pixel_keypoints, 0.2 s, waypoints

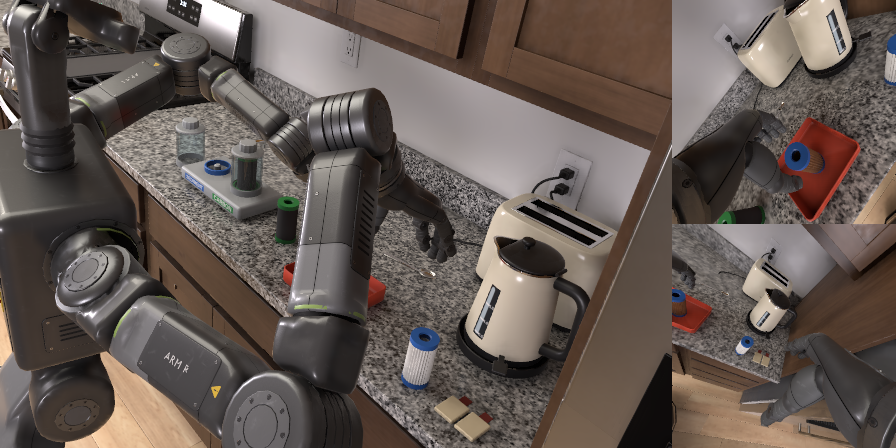R 73 40 797, -12 85 51, 85 -18 50, 96, tips 15 -12 123, 21 106 124, 4 106 125, -13 107 122, -28 104 102. L 5 21 1234, -11 85 51, -95 6 -31, 73, tips 14 -3 124, 21 -91 126, 4 -91 125, -12 -89 122, -28 -91 109. Base. Camera 1702, 11 -85 -51

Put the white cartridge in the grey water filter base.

R572420500518559500590531500 L510425494478508493525503495t501500500i500499500m500499500r500497500l500498499
